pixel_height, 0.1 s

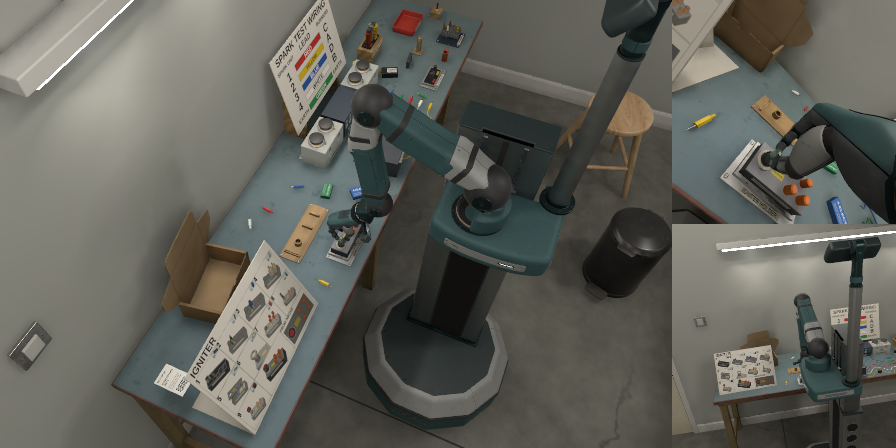R 7 1523 1011, 2 100 -1, -93 2 37, 4, tips 15 32 124, 16 57 125, 7 45 65. Base. Camera 1614, 0 82 57, 100 0 0

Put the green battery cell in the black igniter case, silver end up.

R339239076500500500496t501506498i501494498m500499500 B500500500
